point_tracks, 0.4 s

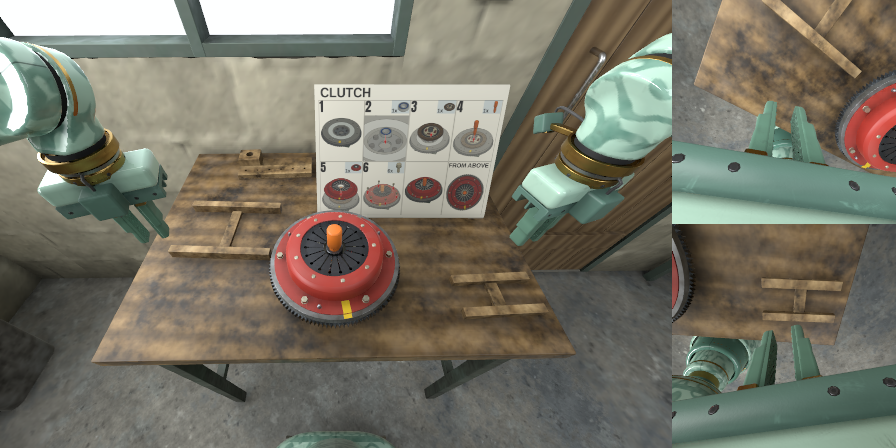R 288 15 403, 0 64 77, 95 -24 20, 17. L -278 11 405, 1 64 77, 94 -27 21, 17. Base. Head 0 50. Camera 514, 0 -64 -77
0: (583.4, 169.3, 0.311)
1: (516.4, 236.0, 0.399)
2: (536.4, 229.7, 0.407)
10: (95.3, 166.5, 0.312)
11: (164.3, 226.6, 0.409)
12: (137.5, 233.4, 0.401)
base: (0.000, 0.000, 0.000)
head: (-0.001, 0.873)

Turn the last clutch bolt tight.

0: (582.8, 169.4, 0.311)
1: (516.7, 236.1, 0.400)
2: (536.8, 229.7, 0.407)
10: (86.3, 169.8, 0.310)
11: (157.4, 230.0, 0.406)
12: (130.2, 236.8, 0.398)
